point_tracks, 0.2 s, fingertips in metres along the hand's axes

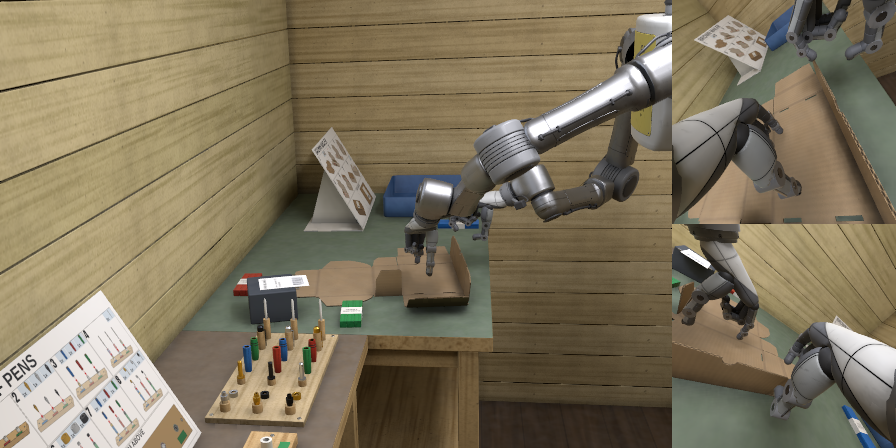R 341 27 2123, -30 86 42, -87 -42 24, 23, tips 15 23 122, 17 78 124, 7 47 81, -11 43 72. L 224 102 2039, 4 96 27, 26 26 -93, 55, tips 11 -3 134, 16 -100 136, 6 -47 80, -11 -43 72. Base. Camera 720, -5 -96 -27
0: (480.9, 193.7, 2.073)
1: (471.4, 236.8, 2.118)
2: (456.5, 229.9, 2.128)
3 thumb: (0.015, 0.023, 0.122)
4 index: (0.017, 0.078, 0.124)
5 middle: (0.007, 0.047, 0.081)
6 ring: (-0.011, 0.043, 0.072)
10: (422.9, 217.6, 2.006)
11: (428.7, 267.6, 2.004)
12: (418.1, 258.7, 2.073)
13 thumb: (0.011, -0.003, 0.134)
14 index: (0.016, -0.100, 0.136)
15 middle: (0.006, -0.047, 0.080)
16 ring: (-0.011, -0.043, 0.072)
base: (0.000, 0.000, 0.000)

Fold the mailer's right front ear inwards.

0: (487.1, 190.3, 2.130)
1: (481.7, 233.7, 2.168)
2: (466.1, 229.1, 2.172)
3 thumb: (0.016, 0.023, 0.122)
10: (444.9, 214.4, 1.982)
11: (447.9, 266.1, 1.973)
12: (442.9, 255.0, 2.057)
13 thumb: (0.009, 0.007, 0.134)
14 index: (0.016, -0.109, 0.136)
